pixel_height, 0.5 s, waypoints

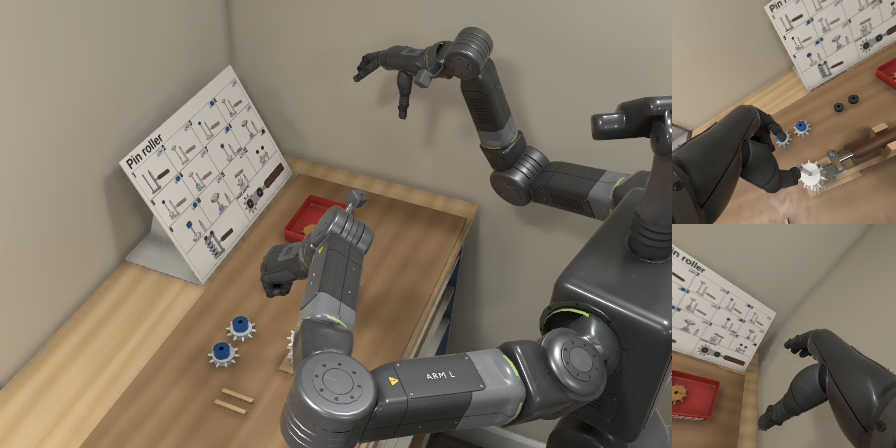R 98 769 1322, -30 92 24, -72 -38 57, 96, tips 15 -12 123, 21 106 124, 4 106 125, -13 107 122, -28 104 102. L -61 910 919, 6 99 15, 92 0 -39, 28, tips 15 -17 124, 15 -77 125, 7 -43 74, -10 -40 66, -21 -39 59. Base. Camera 1100, 1 64 77, 100 -1 0

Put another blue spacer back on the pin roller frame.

R380094331t500500500i500500500r500500500 L242273172500499500501t500500500i500500500m500500500r500500500l500500500 B500500500
